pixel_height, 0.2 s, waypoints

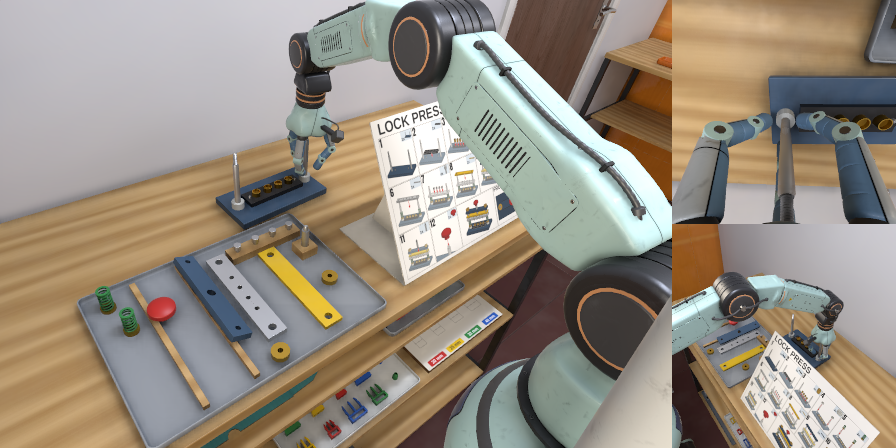R -19 553 867, -1 100 2, -98 -1 -20, 32, tips 0 -24 147, 21 12 147, -20 12 146. Base. Camera 612, 6 64 77, 100 -9 0

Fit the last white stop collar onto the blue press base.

R306155080500500500499t500501500i499499500m500500501 B500500500
